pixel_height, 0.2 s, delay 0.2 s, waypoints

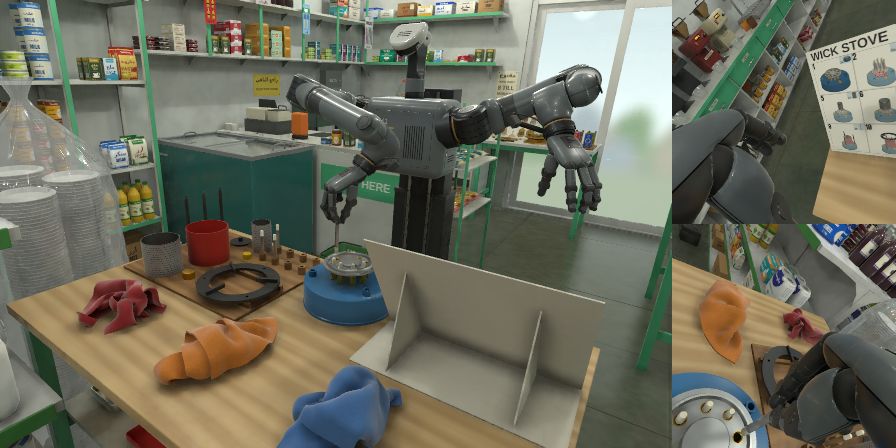R 15 351 1044, -6 100 -1, -95 -6 -29, 0, tips 17 40 123, 24 53 124, 6 57 124, -14 42 57. L 489 247 901, 0 100 0, -18 0 98, 96, tips 17 13 122, 29 -106 123, 6 -107 125, -18 -107 121. Camera 579, 1 33 94, 100 -2 0

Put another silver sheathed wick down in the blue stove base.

R340221218t500509496i500496499m500494497r500501499 L558197332500501500500
